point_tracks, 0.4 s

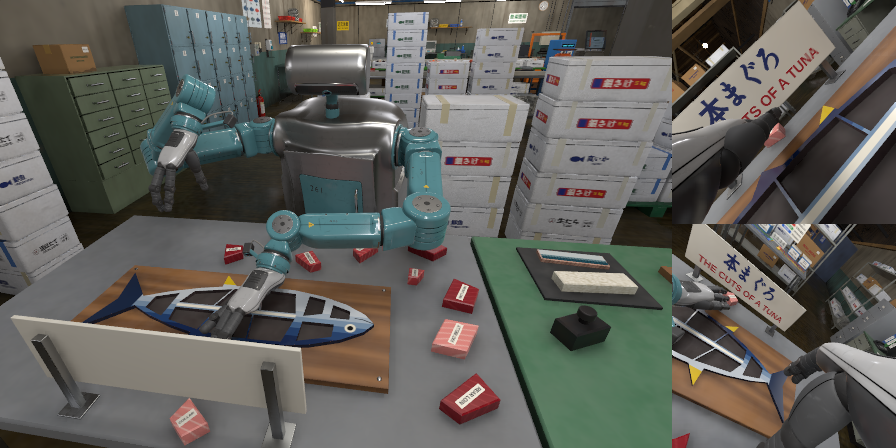R -332 -64 757, 2 88 47, -37 45 -81, 96, tips 15 -12 123, 21 106 124, 4 106 125. L -167 218 621, -9 98 17, 33 -13 94, 28, tips 55 -104 75, 26 -140 101, 4 -153 102. Base. Camera 492, -2 -88 -48
0: (171.8, 140.3, 0.700)
1: (203.0, 185.0, 0.804)
2: (164.7, 204.8, 0.709)
3: (0.015, -0.012, 0.123)
4: (0.021, 0.106, 0.124)
5: (0.004, 0.106, 0.125)
10: (246.3, 279.9, 0.601)
11: (250.5, 337.1, 0.644)
12: (235.2, 349.2, 0.599)
13: (0.055, -0.104, 0.075)
14: (0.026, -0.140, 0.101)
15: (0.004, -0.153, 0.102)
base: (0.000, 0.000, 0.000)

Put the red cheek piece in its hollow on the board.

10: (235.3, 292.4, 0.598)
11: (240.8, 350.0, 0.638)
12: (227.5, 363.5, 0.591)
14: (0.027, -0.143, 0.098)
